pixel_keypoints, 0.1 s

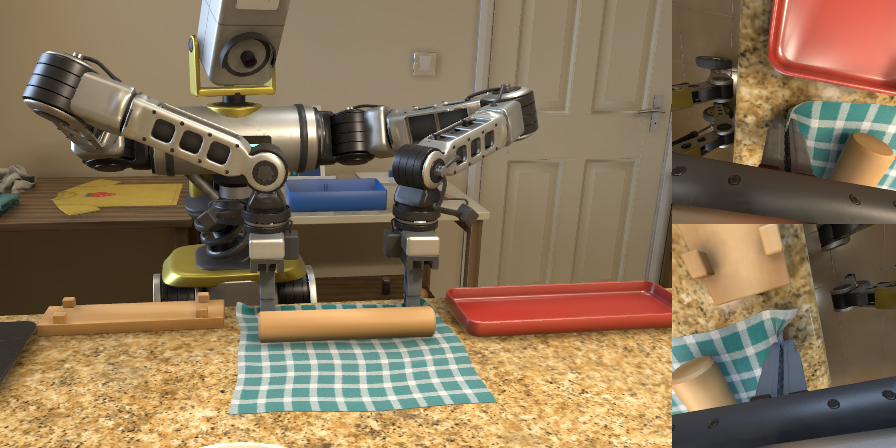R -101 122 1010, -2 96 28, -10 -28 95, 2. L 114 119 1032, -2 96 28, 10 28 -96, 3. Base. Camera 415, 2 -96 -28

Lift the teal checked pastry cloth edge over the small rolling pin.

R430508498431628500431621496 L579506499576623501574615497
